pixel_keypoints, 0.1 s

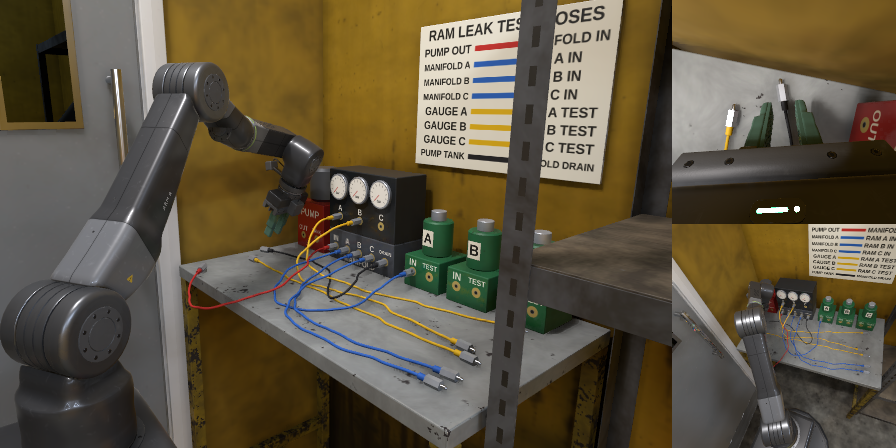R -163 16 1293, -39 80 46, 57 -19 80, 25. Base. Camera 376, 0 -97 -23

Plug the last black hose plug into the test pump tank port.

R453457507430517503441511505 B500500500
